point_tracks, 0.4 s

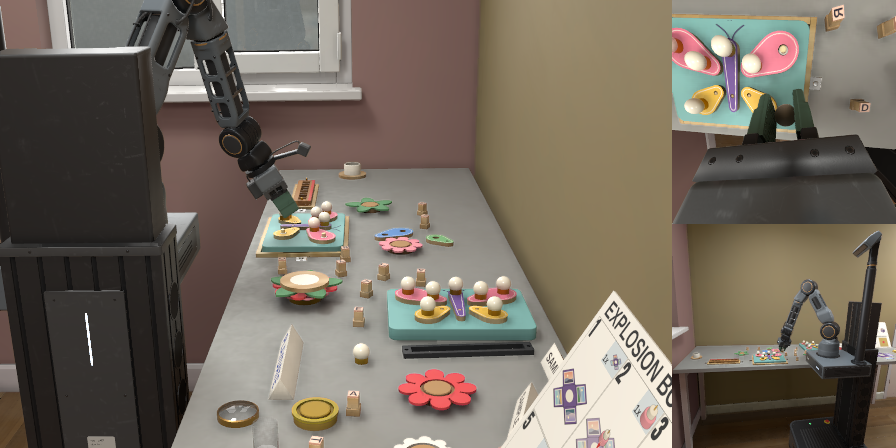R -106 -37 1792, 51 79 34, 18 28 -94, 24. Base. Camera 612, -2 -95 -30
0: (256.9, 161.6, 1.752)
1: (285.6, 203.6, 1.813)
2: (288.1, 208.8, 1.772)
base: (0.000, 0.000, 0.000)

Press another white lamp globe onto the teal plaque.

0: (253.2, 169.4, 1.796)
1: (283.2, 209.2, 1.854)
2: (285.1, 213.6, 1.821)
